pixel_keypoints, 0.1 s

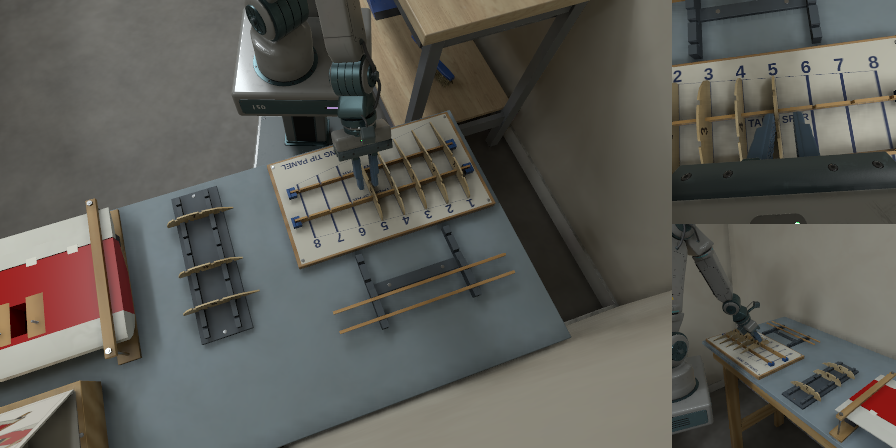R 67 -91 881, 16 79 59, -96 27 -10, 20. Base. Camera 853, -1 -37 -93

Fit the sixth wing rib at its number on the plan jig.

R516362480530439481511445482 B500500500
